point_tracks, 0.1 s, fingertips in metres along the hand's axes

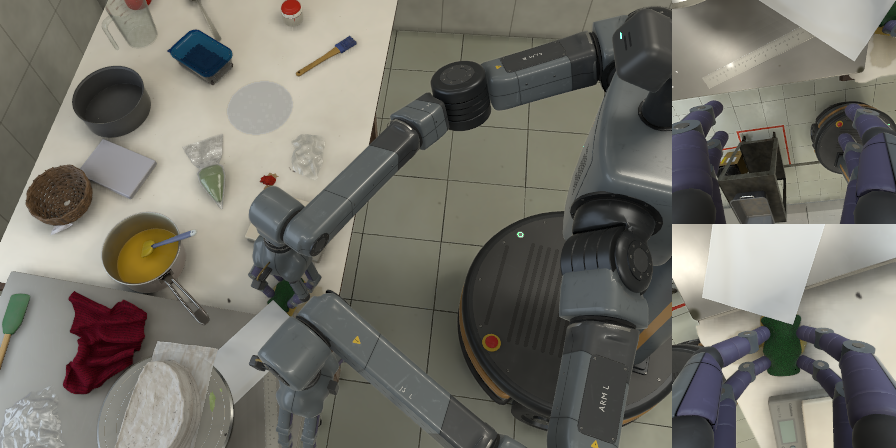R -105 135 1372, 0 58 81, -88 -38 27, 33, tips 22 -26 176, 22 26 176, -22 27 176, -22 -28 176. L -34 306 1147, 10 47 88, 34 -85 41, 151, tips 22 88 176, 22 -88 176, -22 -88 176, -22 88 176. Camera 1952, -10 -47 -88
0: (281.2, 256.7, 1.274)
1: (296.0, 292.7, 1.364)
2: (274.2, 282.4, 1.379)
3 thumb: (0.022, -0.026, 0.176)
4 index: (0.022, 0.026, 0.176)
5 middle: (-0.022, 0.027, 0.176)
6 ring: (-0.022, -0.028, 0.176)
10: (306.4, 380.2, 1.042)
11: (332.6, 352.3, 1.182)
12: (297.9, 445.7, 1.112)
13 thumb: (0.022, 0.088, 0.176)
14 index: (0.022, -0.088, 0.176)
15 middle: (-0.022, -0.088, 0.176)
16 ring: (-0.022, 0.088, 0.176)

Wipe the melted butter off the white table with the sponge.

0: (274.9, 253.3, 1.283)
1: (285.7, 289.0, 1.374)
2: (270.3, 281.6, 1.384)
3 thumb: (0.022, -0.024, 0.176)
4 index: (0.022, 0.023, 0.175)
5 middle: (-0.022, 0.023, 0.175)
6 ring: (-0.022, -0.024, 0.175)
10: (306.0, 380.1, 1.042)
11: (332.3, 352.2, 1.183)
12: (297.6, 445.6, 1.113)
